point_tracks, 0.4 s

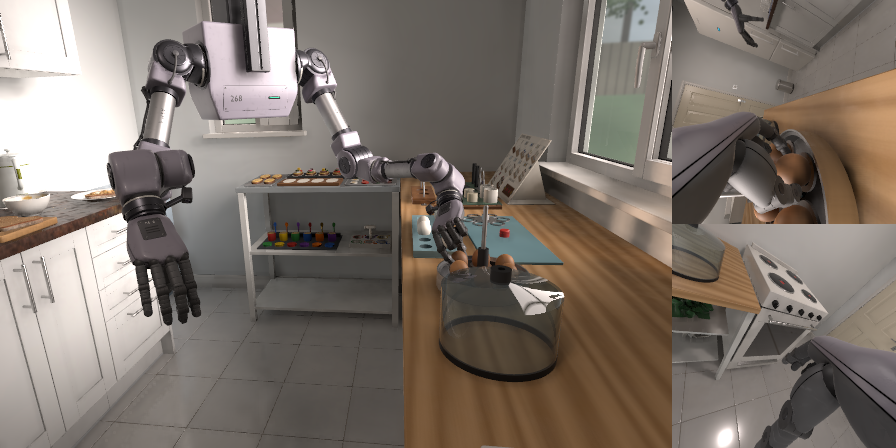R -257 121 674, 4 96 27, 60 20 -78, 96, tips 15 -12 123, 26 105 124, 5 106 125, -16 106 122, -40 102 103. L 298 80 1015, 40 90 -18, 66 -15 73, 23, tips 16 -20 124, 23 -72 125, 5 -45 63, -12 -42 56, -28 -40 51. Base. Camera 1276, -4 -96 -27
0: (165.5, 226.5, 0.642)
1: (166.2, 286.3, 0.720)
2: (187.8, 310.5, 0.629)
3: (0.015, -0.012, 0.123)
4: (0.026, 0.105, 0.124)
5: (0.005, 0.106, 0.125)
6: (-0.016, 0.106, 0.122)
7: (-0.040, 0.102, 0.103)
10: (435.4, 211.8, 1.038)
11: (461.3, 253.9, 1.031)
12: (453.4, 257.5, 1.000)
13: (0.016, -0.020, 0.124)
14: (0.023, -0.072, 0.125)
15: (0.005, -0.045, 0.063)
16: (-0.012, -0.042, 0.056)
17: (-0.028, -0.040, 0.051)
base: (0.000, 0.000, 0.000)

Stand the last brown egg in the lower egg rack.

0: (165.8, 226.5, 0.642)
1: (166.5, 286.3, 0.720)
2: (188.1, 310.5, 0.629)
10: (435.4, 215.1, 1.040)
11: (461.3, 257.1, 1.034)
12: (453.2, 260.9, 1.002)
13: (0.016, -0.019, 0.124)
14: (0.023, -0.073, 0.125)
15: (0.005, -0.044, 0.063)
16: (-0.012, -0.043, 0.056)
17: (-0.027, -0.040, 0.051)
